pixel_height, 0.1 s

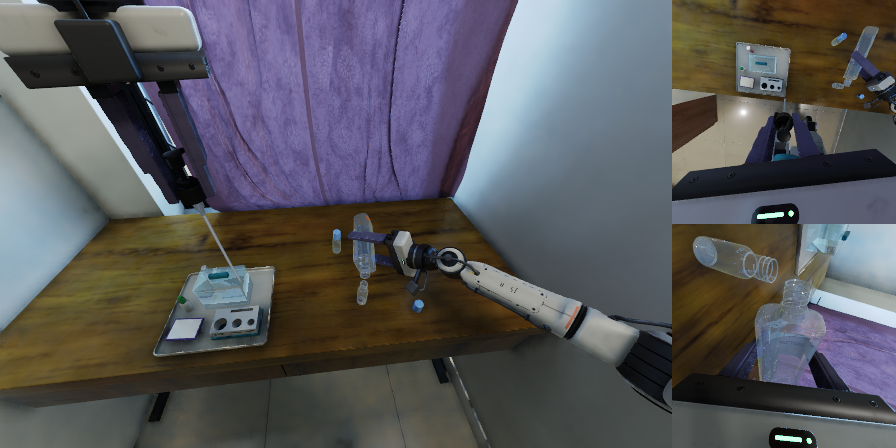R 68 500 458, -75 37 54, -40 -91 6, 78. L -186 156 242, 0 100 0, 93 0 36, 31. Base. Head -6 42. Camera 607, 0 67 74, 100 0 0

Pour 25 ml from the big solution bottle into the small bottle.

R358246103501500499494 L189187451500500500469 B500500500
